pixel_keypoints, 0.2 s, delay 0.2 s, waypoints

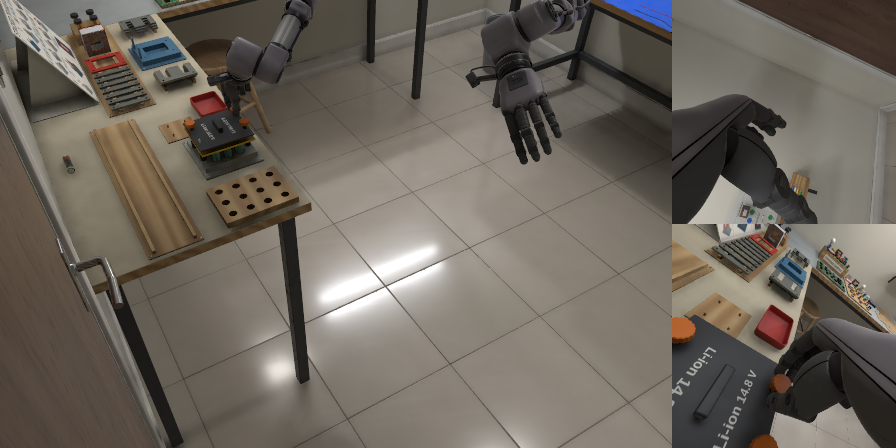R -268 -303 1610, 2 73 69, -42 -62 67, 20, tips 15 29 125, 22 64 126, 5 65 125, -12 43 57, -28 40 52. L 347 -135 1092, 41 90 17, 33 -32 89, 96, tips 15 12 123, 26 -105 124, 5 -106 125, -16 -106 122, -40 -102 103. Base. Camera 1778, -2 -73 -69

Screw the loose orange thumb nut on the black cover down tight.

R392266501405331503392322499t500498500i500503500m500502500r500500501l500500501 L668292500693376500690396501 B500500500
